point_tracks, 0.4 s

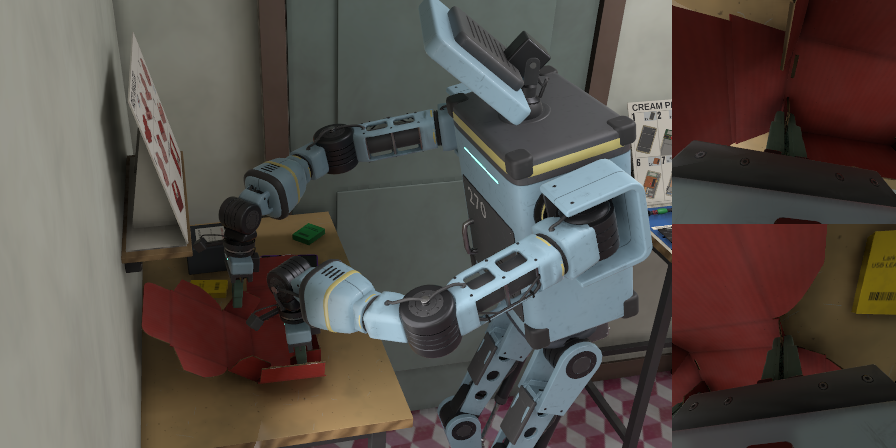R -223 174 1770, -8 92 37, -26 -38 89, 2. L -70 284 1616, 8 86 51, -13 -49 86, 2. Base. Camera 1089, 0 -87 -50
0: (237.8, 251.5, 1.725)
1: (236.7, 302.4, 1.760)
2: (235.3, 297.7, 1.780)
10: (294.7, 314.4, 1.555)
11: (300.4, 357.5, 1.625)
12: (301.4, 364.5, 1.606)
base: (0.000, 0.000, 0.000)

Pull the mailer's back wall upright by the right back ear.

0: (267.3, 254.9, 1.733)
1: (246.8, 302.0, 1.761)
2: (245.3, 296.1, 1.782)
10: (294.4, 314.6, 1.555)
11: (300.3, 357.5, 1.626)
12: (301.4, 364.9, 1.606)
